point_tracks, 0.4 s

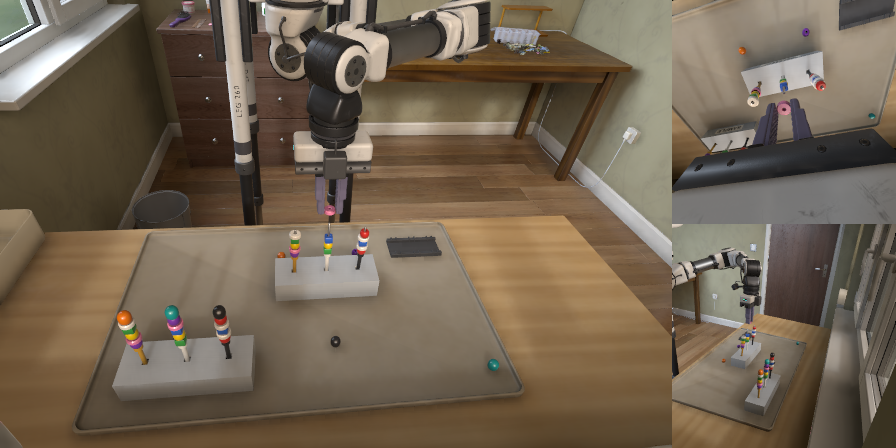R -10 -31 647, -5 77 63, 99 -4 12, 19. Base. Camera 1366, 5 -77 -63
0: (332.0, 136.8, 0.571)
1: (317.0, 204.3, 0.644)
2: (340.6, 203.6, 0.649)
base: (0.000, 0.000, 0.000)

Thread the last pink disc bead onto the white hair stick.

0: (331.9, 151.6, 0.594)
1: (322.9, 214.9, 0.669)
2: (334.9, 214.5, 0.671)
